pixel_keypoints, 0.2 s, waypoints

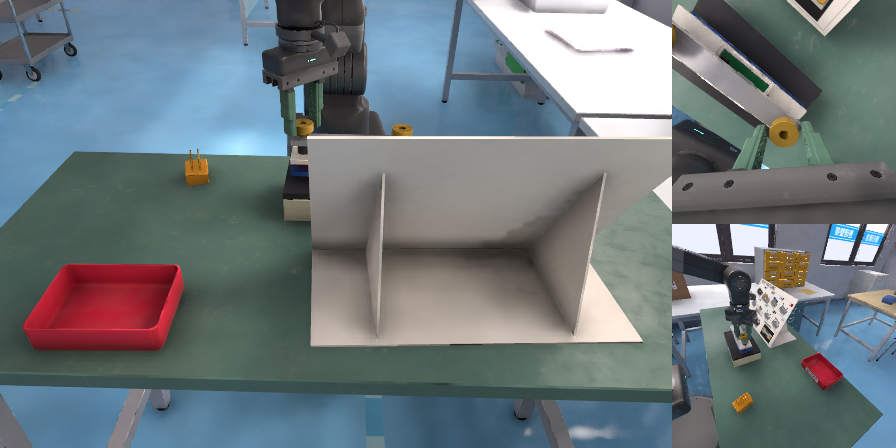R -53 -162 801, -1 81 58, -72 40 -57, 41. Base. Camera 485, 1 -81 -58

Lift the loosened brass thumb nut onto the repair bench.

R464235499476342493455353506
